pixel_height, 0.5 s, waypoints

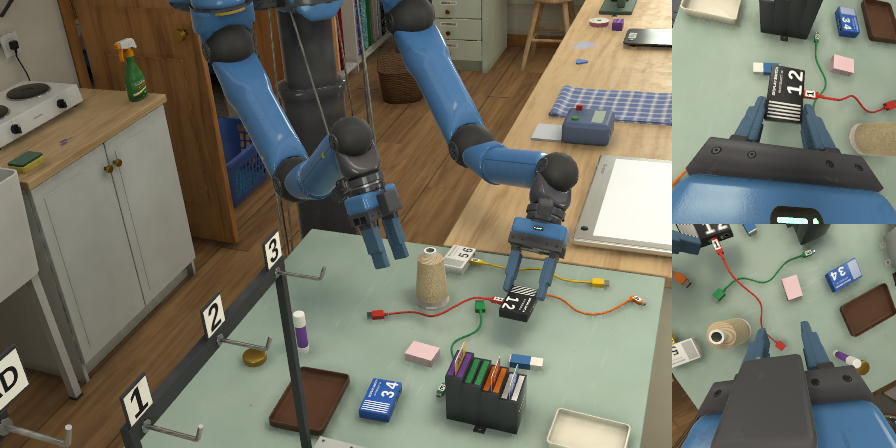R 25 766 1218, 24 88 -41, -63 -18 -76, 47. L 258 837 1187, -37 70 -61, -87 -3 49, 50. Base. Camera 916, -5 49 87, 100 9 0

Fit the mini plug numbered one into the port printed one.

R389256150 L549308033499492501490 B500500500
